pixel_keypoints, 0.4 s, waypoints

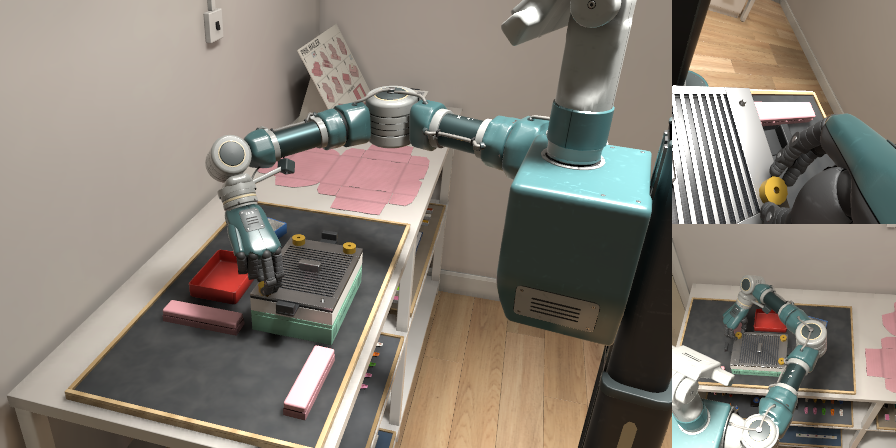R -122 101 1128, -1 87 48, 48 43 -77, 23, tips 16 25 124, 23 63 126, 6 62 126, -10 43 56, -22 42 51. Base. Camera 743, 2 -88 -48

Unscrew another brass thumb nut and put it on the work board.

R426493500437571507420598491t500493500i501512500m500513500r500498508l501498507 B500500500
